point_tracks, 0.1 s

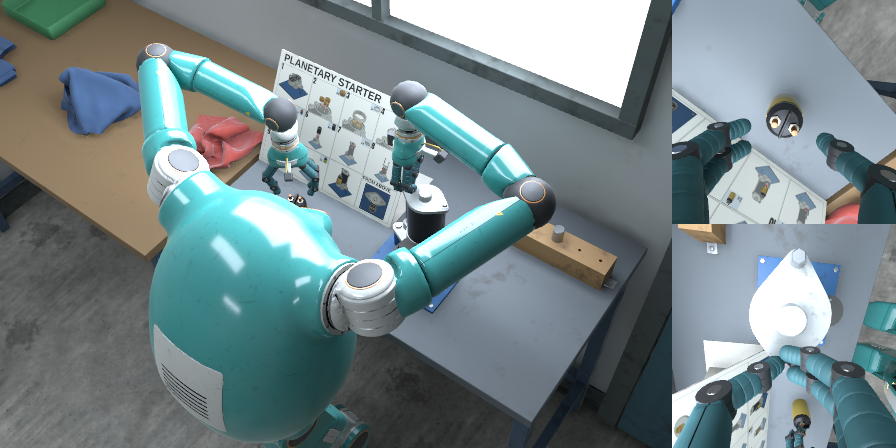R 155 -87 1639, 8 63 78, -49 70 -52, 0, tips 0 -8 144, 12 4 145, -12 10 146. L -99 -84 1811, 8 62 78, -100 7 4, 62, tips 0 40 146, 12 -39 147, -12 -39 147. Base. Camera 1465, -8 -63 -78
0: (408.2, 142.0, 1.546)
1: (410.4, 178.9, 1.645)
2: (406.2, 185.2, 1.634)
3: (0.000, -0.008, 0.144)
4: (0.012, 0.004, 0.145)
5: (-0.012, 0.010, 0.146)
10: (286.2, 151.4, 1.718)
11: (275.2, 188.2, 1.813)
12: (310.1, 185.7, 1.809)
13: (0.000, 0.040, 0.146)
14: (0.012, -0.039, 0.147)
15: (-0.012, -0.039, 0.147)
base: (0.000, 0.000, 0.000)

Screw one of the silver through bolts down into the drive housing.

0: (406.9, 143.1, 1.546)
1: (411.0, 181.0, 1.642)
2: (403.2, 185.1, 1.637)
3: (0.000, -0.006, 0.144)
4: (0.012, 0.004, 0.144)
5: (-0.012, 0.006, 0.145)
10: (286.3, 151.4, 1.718)
11: (275.2, 188.2, 1.813)
12: (310.3, 185.6, 1.810)
15: (-0.012, -0.040, 0.147)
